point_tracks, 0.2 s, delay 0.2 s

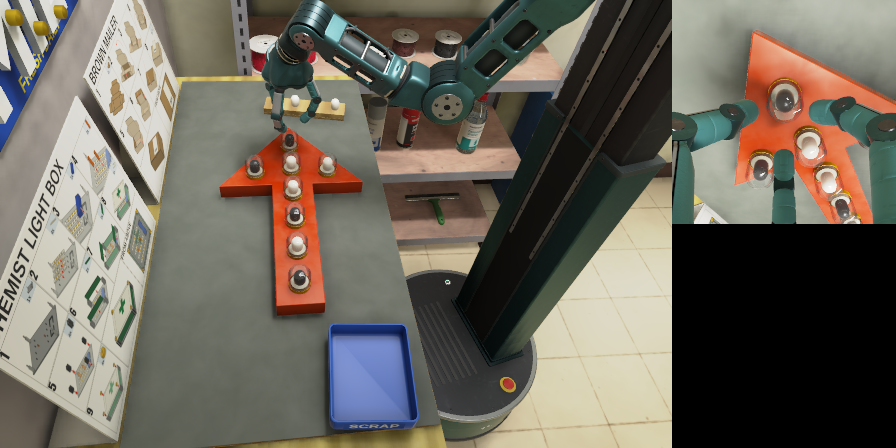R -99 -225 1016, -6 65 76, 65 60 -47, 46, tips 0 -32 152, 27 16 152, -27 16 152. Base. Camera 751, 6 -65 -76
0: (286.7, 65.2, 0.925)
1: (278.6, 108.8, 1.031)
2: (297.4, 124.3, 1.000)
3: (0.000, -0.032, 0.152)
4: (0.027, 0.016, 0.152)
5: (-0.027, 0.016, 0.152)
base: (0.000, 0.000, 0.000)

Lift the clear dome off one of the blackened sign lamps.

0: (287.9, 87.5, 0.961)
1: (280.9, 128.3, 1.066)
2: (297.0, 142.1, 1.038)
3: (0.000, -0.027, 0.152)
4: (0.023, 0.014, 0.152)
5: (-0.023, 0.014, 0.152)
